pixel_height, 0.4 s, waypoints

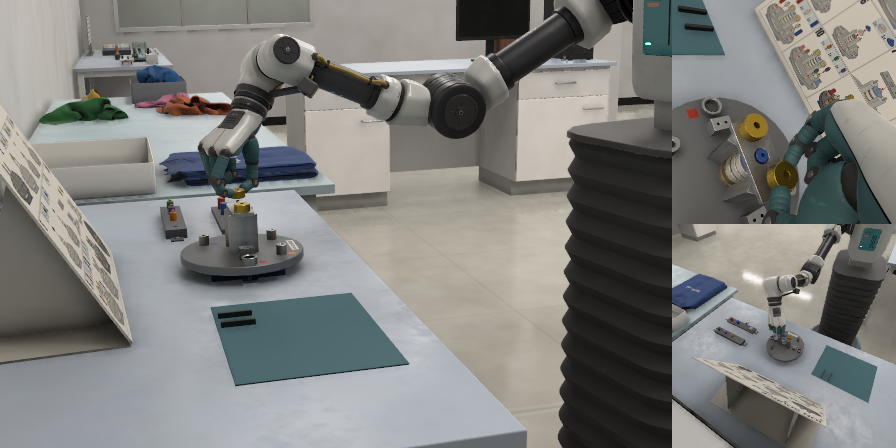R -165 301 1349, 0 100 0, -59 0 -81, 9, tips 17 30 106, 18 63 108, 6 45 63, -10 43 56, -22 42 51. Base. Camera 407, -1 25 97, 100 2 0

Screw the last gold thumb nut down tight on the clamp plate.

R235199103498500500491t500507497i501492496m500500500r500500500l500500500 B500500500
